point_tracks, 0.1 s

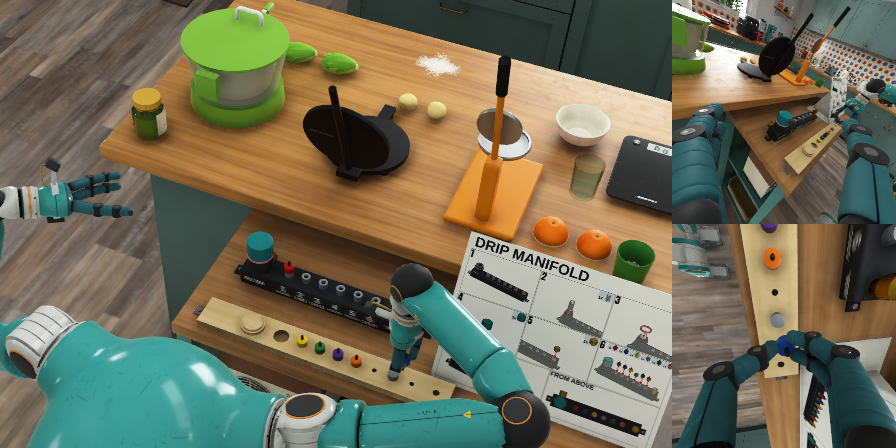R 127 248 1848, 0 62 78, 40 -72 57, 9, tips 0 -14 144, 12 11 145, -12 13 146. L -409 -53 1880, 94 -9 33, 34 41 -85, 126, tips 0 75 145, 12 -74 147, -12 -74 147. Base. Camera 2365, 3 -70 -71
0: (407.1, 321.3, 1.754)
1: (400.8, 362.9, 1.840)
2: (406.4, 350.6, 1.856)
3: (0.000, -0.014, 0.144)
4: (0.012, 0.011, 0.145)
5: (-0.012, 0.013, 0.146)
10: (51.9, 199.8, 1.840)
11: (123.8, 210.2, 1.818)
12: (112.1, 180.4, 1.942)
13: (0.000, 0.075, 0.145)
14: (0.012, -0.074, 0.147)
15: (-0.012, -0.074, 0.147)
base: (0.000, 0.000, 0.000)

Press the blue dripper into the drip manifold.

0: (385.8, 303.7, 1.769)
1: (381.7, 344.5, 1.856)
2: (385.7, 336.2, 1.868)
3: (0.000, 0.014, 0.129)
4: (0.012, -0.010, 0.136)
5: (-0.012, -0.010, 0.135)
10: (52.0, 199.7, 1.841)
11: (123.9, 210.1, 1.818)
12: (112.2, 180.4, 1.942)
